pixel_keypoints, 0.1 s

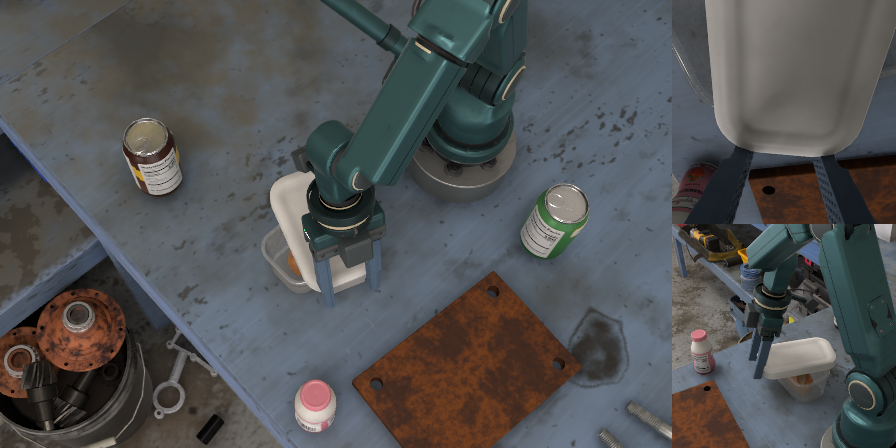R 17 76 905, 7 63 78, 92 -35 20, 46. Camera 2037, 3 -42 -91

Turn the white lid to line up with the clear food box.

R507499500491607501536581499
